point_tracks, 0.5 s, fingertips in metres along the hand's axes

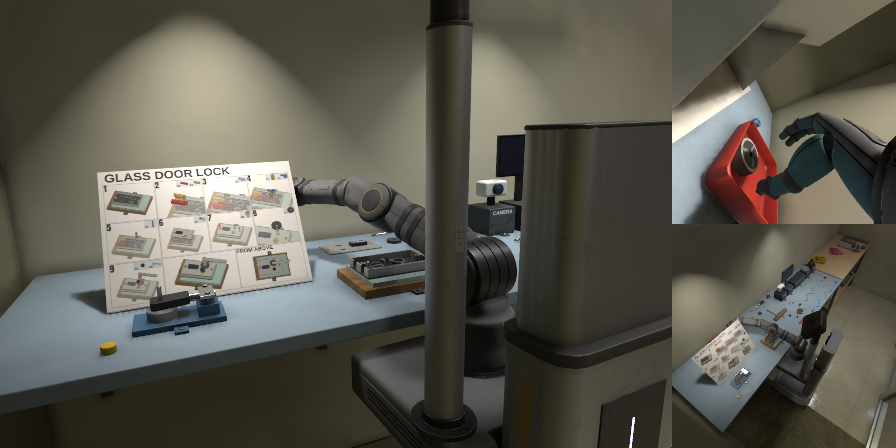R -281 32 1200, -50 79 36, -84 -34 -42, 59, tips 12 3 105, 20 75 105, 5 75 106. Base. Camera 339, -4 -98 -21
0: (249.3, 198.9, 1.157)
1: (243.5, 239.9, 1.217)
2: (215.7, 230.0, 1.184)
3 thumb: (0.012, 0.003, 0.105)
4 index: (0.020, 0.075, 0.105)
5 middle: (0.005, 0.075, 0.106)
base: (0.000, 0.000, 0.000)

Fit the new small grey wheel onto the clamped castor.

0: (293.5, 180.9, 1.174)
1: (291.5, 222.8, 1.235)
2: (264.4, 213.0, 1.220)
3 thumb: (0.012, 0.004, 0.105)
